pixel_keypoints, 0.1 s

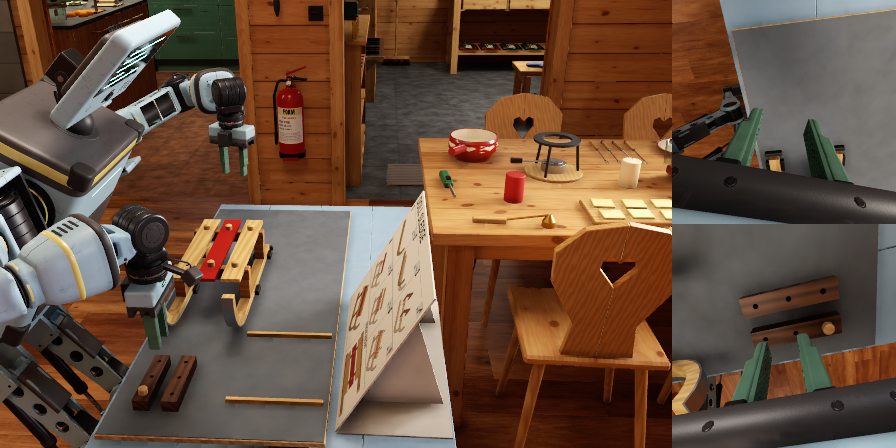R -311 196 1165, 2 90 43, -6 43 -90, 28. L -268 -143 1761, 1 91 41, 92 16 -36, 44. Base. Camera 777, -1 -91 -42

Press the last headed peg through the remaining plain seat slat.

R300603474315681475305707474 L395352500409420500388416500 B500500500
